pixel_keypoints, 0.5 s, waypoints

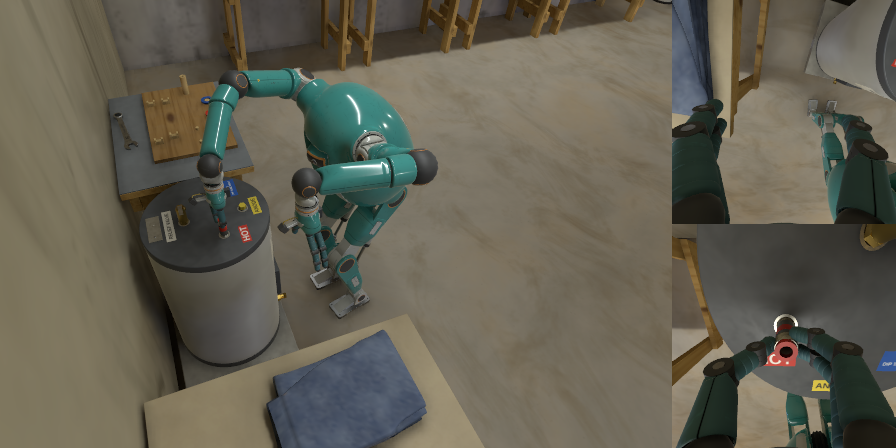R -385 -9 1549, -4 69 72, -43 -66 62, 15, tips 0 -16 145, 12 14 146, -12 18 147. L -78 62 1275, -3 69 73, -52 -63 57, 126, tips 0 75 145, 12 -74 147, -12 -74 147. Base. Camera 2001, 3 -69 -73

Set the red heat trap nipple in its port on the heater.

R380455502387502499383487505t500492500i500510500m500508500 L470486500459507500484559500 B500500500
